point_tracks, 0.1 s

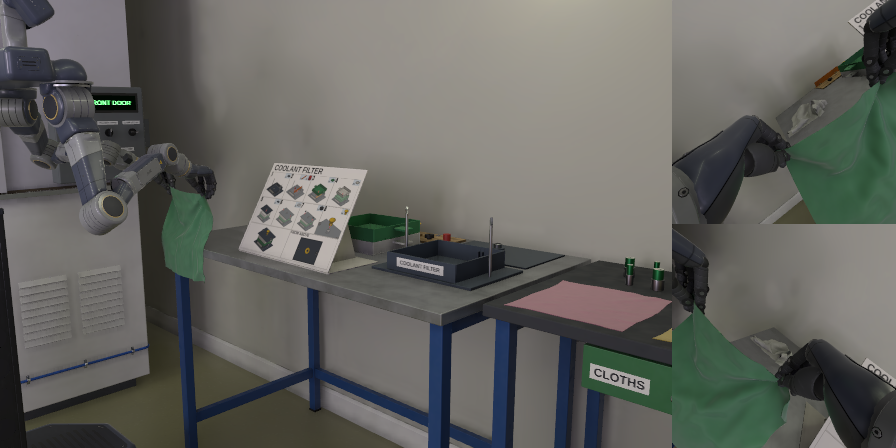R -430 -94 1987, 15 82 55, 47 -55 69, 0, tips 14 51 123, 22 55 127, 2 52 128, -13 47 122, -28 49 109. L -573 -113 2136, 42 86 30, -77 51 -40, 0, tips 15 -53 122, 24 -57 127, 4 -47 125, -12 -47 122, -27 -49 109. Base. Camera 1270, -1 -99 -17
0: (191.0, 161.0, 1.921)
1: (199.5, 195.3, 1.980)
2: (203.3, 192.1, 1.994)
3: (0.014, 0.051, 0.123)
4: (0.022, 0.055, 0.127)
5: (0.002, 0.052, 0.128)
6: (-0.013, 0.047, 0.122)
7: (-0.028, 0.049, 0.109)
10: (151.8, 159.4, 2.100)
11: (166.7, 191.7, 2.132)
12: (171.8, 188.9, 2.140)
13: (0.015, -0.053, 0.122)
14: (0.024, -0.057, 0.127)
15: (0.004, -0.047, 0.125)
16: (-0.012, -0.047, 0.122)
17: (-0.027, -0.049, 0.109)
base: (0.000, 0.000, 0.000)

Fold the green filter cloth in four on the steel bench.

0: (197.8, 163.6, 1.938)
1: (206.2, 197.5, 1.998)
2: (209.9, 194.2, 2.011)
3: (0.022, 0.091, 0.096)
4: (0.019, 0.027, 0.112)
5: (0.005, 0.034, 0.118)
10: (158.3, 161.9, 2.118)
11: (173.1, 193.9, 2.150)
12: (178.1, 191.1, 2.158)
13: (0.022, -0.090, 0.097)
14: (0.018, -0.024, 0.112)
15: (0.006, -0.034, 0.117)
16: (-0.012, -0.046, 0.122)
17: (-0.027, -0.050, 0.109)
